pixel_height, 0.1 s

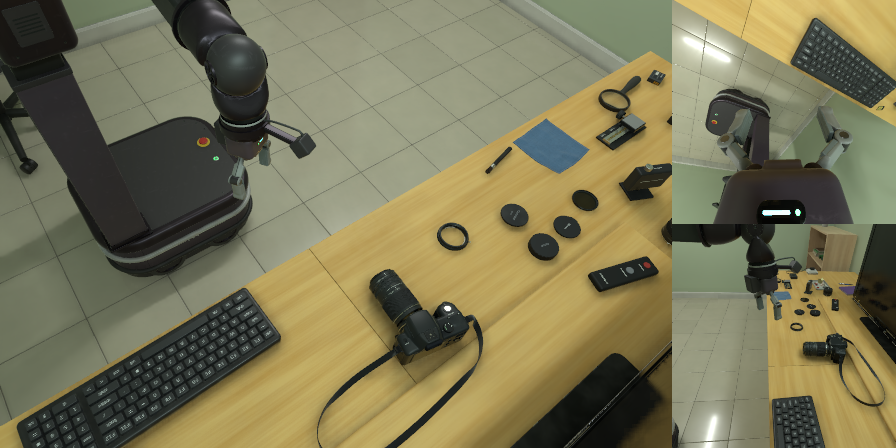R -96 586 480, 3 99 -13, -37 -10 -92, 70. Camera 889, 4 82 57, 100 -5 0

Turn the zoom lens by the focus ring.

R290176304499521494500
